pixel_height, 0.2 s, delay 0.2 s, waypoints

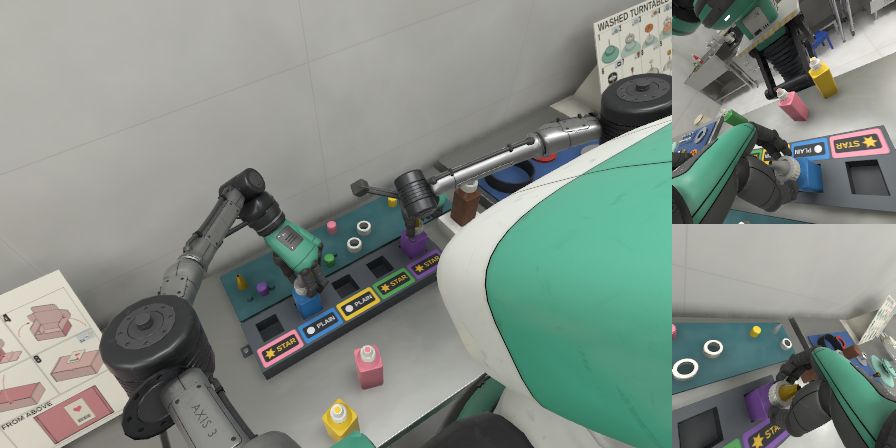R 105 655 565, 0 100 0, 34 0 94, 32, tips 16 23 124, 24 70 125, 6 70 126, -10 43 56, -22 42 51. L -129 654 432, 0 100 0, -83 0 56, 32, tips 14 -24 124, 24 -71 125, 6 -71 126, -10 -43 56, -22 -42 51. Base. Camera 776, -7 74 66, 100 10 0

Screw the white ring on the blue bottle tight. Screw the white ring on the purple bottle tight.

R414224122499393500510t499495500i500505500m500505500r500497504l501497504 L301283122500393501511t500506500i500495500m500495500r500503504l501502506 B500500500
